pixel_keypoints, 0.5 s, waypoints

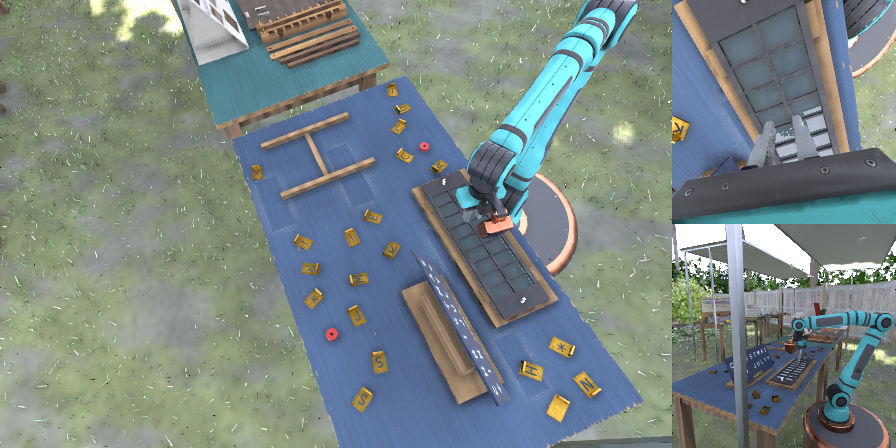R 368 -24 1101, 10 49 87, 96 -26 3, 24. Base. Camera 1918, -10 -48 -87

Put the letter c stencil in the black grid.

R595367581583407579597410569 B500500500
